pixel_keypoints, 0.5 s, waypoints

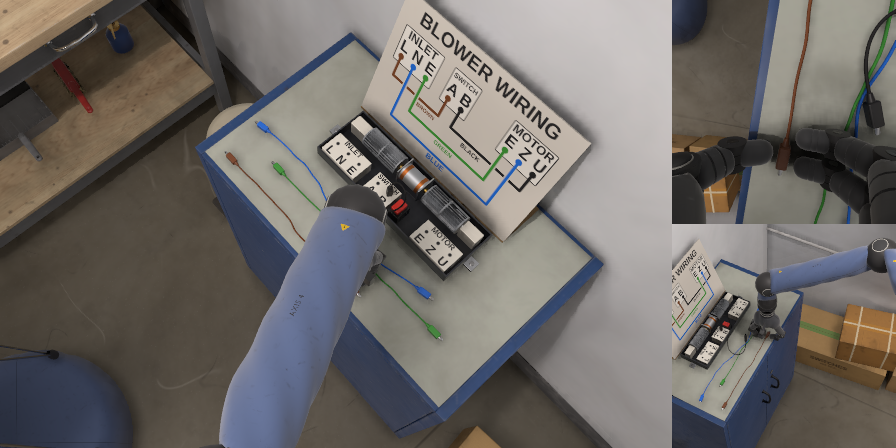R 25 119 1214, 0 37 93, 65 -71 28, 20, tips 0 -22 159, 15 20 160, -15 21 160. Base. Camera 1184, 0 -36 -93

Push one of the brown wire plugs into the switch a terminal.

R513564506506601507517581505t500505500i500496500m500496499 B499500500
